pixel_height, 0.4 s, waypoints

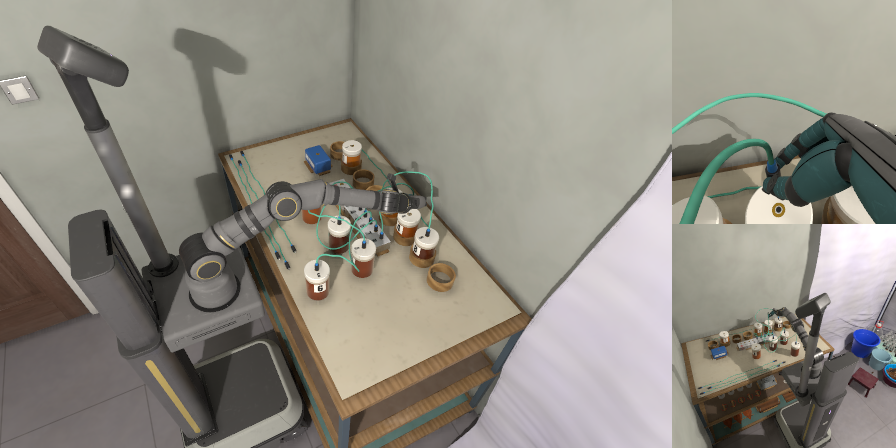R 265 987 1035, 1 68 73, 100 7 -7, 2, tips 12 28 105, 15 49 106, 5 38 53. Base. Camera 1187, 0 73 68, 100 0 0

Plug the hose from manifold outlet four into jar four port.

R412201193500500500498t505513496i500488496m500500500 B500500500
